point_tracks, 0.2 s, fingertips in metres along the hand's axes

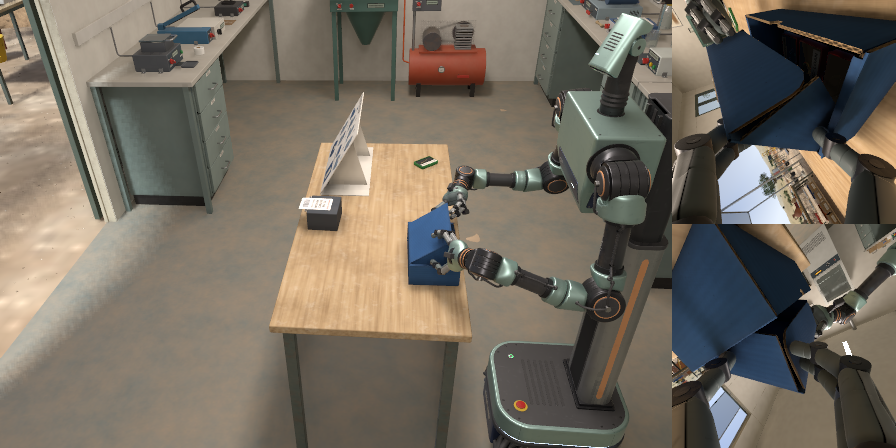R 366 -30 1865, -41 58 -71, 75 -23 -62, 65, tips 0 -63 145, 12 14 142, -12 25 149. L 303 77 1703, -40 -12 91, -14 99 7, 63, tips 0 40 145, 12 -40 147, -12 -40 146. Base. Camera 1955, -4 -83 -56
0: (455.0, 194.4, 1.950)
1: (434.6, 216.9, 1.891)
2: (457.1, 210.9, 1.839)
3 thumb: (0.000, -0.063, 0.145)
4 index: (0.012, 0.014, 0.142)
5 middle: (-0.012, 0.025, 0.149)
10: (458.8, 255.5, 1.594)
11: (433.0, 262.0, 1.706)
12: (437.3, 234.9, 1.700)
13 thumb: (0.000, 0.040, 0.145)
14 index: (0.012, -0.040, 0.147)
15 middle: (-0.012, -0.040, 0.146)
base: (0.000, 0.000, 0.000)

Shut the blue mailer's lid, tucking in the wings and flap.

0: (455.3, 196.1, 1.954)
1: (436.5, 218.4, 1.893)
2: (454.8, 214.7, 1.851)
3 thumb: (0.000, -0.065, 0.144)
4 index: (0.012, 0.004, 0.138)
5 middle: (-0.012, 0.013, 0.147)
10: (459.4, 258.9, 1.596)
11: (432.6, 267.4, 1.709)
12: (439.9, 234.7, 1.703)
13 thumb: (0.000, 0.059, 0.144)
15 middle: (-0.012, -0.041, 0.146)
